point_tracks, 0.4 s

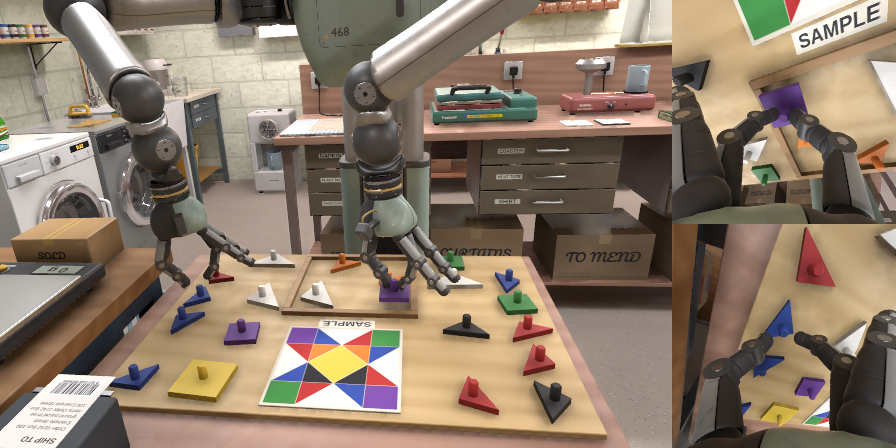R -249 90 871, 15 91 39, 91 -28 29, 22, tips 0 -21 145, 23 96 135, 0 19 146, -23 96 135. L 96 92 813, 15 94 31, -83 -5 55, 9, tips 0 14 145, 23 -96 135, 0 -13 147, -23 -96 135. Base. Camera 1243, -6 -93 -36
0: (176.0, 212.0, 0.824)
1: (182.9, 277.5, 0.865)
2: (206.7, 270.1, 0.877)
3: (0.000, -0.021, 0.145)
4: (0.023, 0.096, 0.135)
5: (0.000, 0.019, 0.146)
6: (-0.023, 0.096, 0.135)
10: (384.7, 209.7, 0.776)
11: (385.3, 277.1, 0.821)
12: (400.8, 279.1, 0.805)
13: (0.000, 0.014, 0.145)
14: (0.023, -0.096, 0.135)
15: (0.000, -0.013, 0.147)
16: (-0.023, -0.096, 0.135)
base: (0.000, 0.000, 0.000)

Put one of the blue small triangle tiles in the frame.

0: (177.5, 221.7, 0.829)
1: (184.2, 286.2, 0.870)
2: (207.9, 278.7, 0.883)
4: (0.023, 0.100, 0.132)
6: (-0.023, 0.100, 0.132)
10: (385.1, 221.0, 0.782)
11: (387.8, 287.6, 0.825)
12: (398.5, 289.2, 0.814)
13: (0.000, 0.011, 0.144)
14: (0.023, -0.099, 0.132)
15: (0.000, -0.008, 0.145)
16: (-0.023, -0.099, 0.132)
